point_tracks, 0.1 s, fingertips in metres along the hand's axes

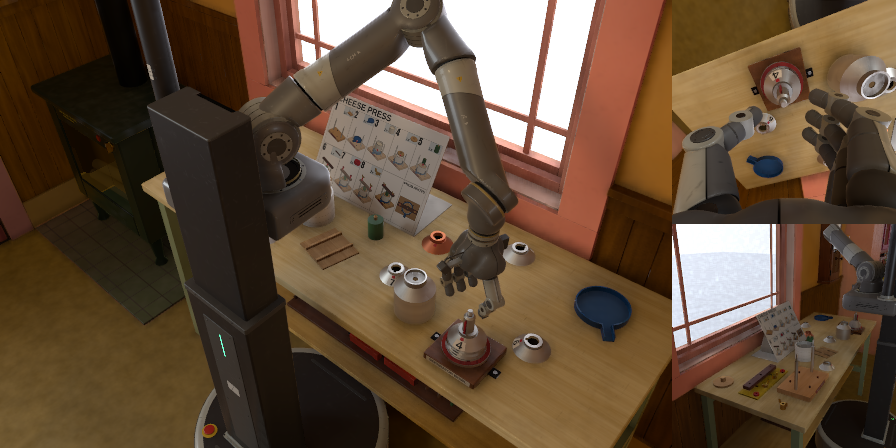R 294 155 1369, 3 74 67, -44 -60 67, 59, tips 0 -42 175, 30 40 178, 0 40 178, -30 40 178. Base. Camera 1219, -5 -76 -64
0: (478.4, 255.9, 1.288)
1: (482.6, 307.6, 1.342)
2: (461.2, 283.0, 1.395)
3 thumb: (0.000, -0.042, 0.175)
4 index: (0.030, 0.040, 0.178)
5 middle: (0.000, 0.040, 0.178)
6 ring: (-0.030, 0.040, 0.178)
base: (0.000, 0.000, 0.000)

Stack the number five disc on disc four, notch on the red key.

0: (478.0, 256.2, 1.287)
1: (482.4, 308.0, 1.341)
2: (460.8, 283.1, 1.395)
4 index: (0.030, 0.041, 0.178)
5 middle: (0.000, 0.041, 0.178)
base: (-0.026, 0.000, 0.000)
